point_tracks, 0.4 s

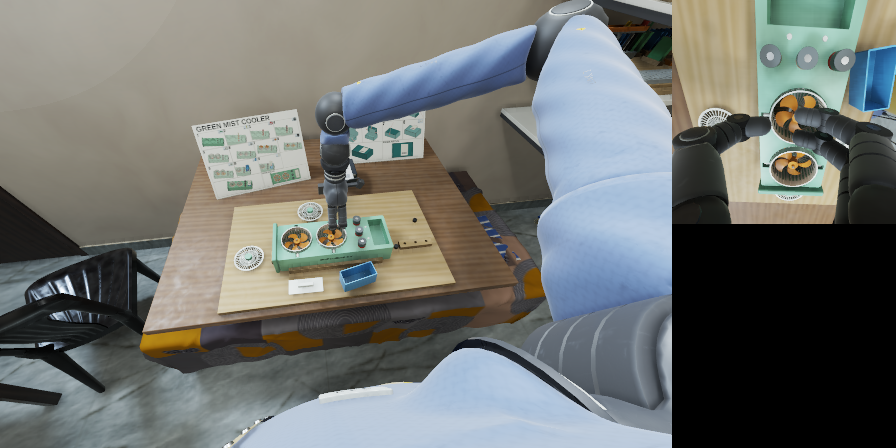R -2 -17 854, 0 64 77, 12 76 -64, 25, tips 0 -27 159, 15 21 160, -15 21 160. Base. Head -18 50. Camera 1589, 0 -64 -77
0: (334.2, 191.1, 0.762)
1: (333.5, 212.8, 0.868)
2: (335.2, 223.1, 0.839)
3: (0.000, -0.027, 0.159)
4: (0.015, 0.021, 0.160)
5: (-0.015, 0.021, 0.160)
base: (0.000, 0.000, 0.000)
head: (-0.307, 0.867)

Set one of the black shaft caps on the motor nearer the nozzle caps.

0: (365.3, 183.5, 0.781)
1: (361.2, 206.1, 0.886)
2: (363.5, 214.8, 0.861)
3: (0.000, -0.023, 0.157)
4: (0.015, 0.018, 0.159)
5: (-0.015, 0.018, 0.159)
head: (-0.309, 0.867)
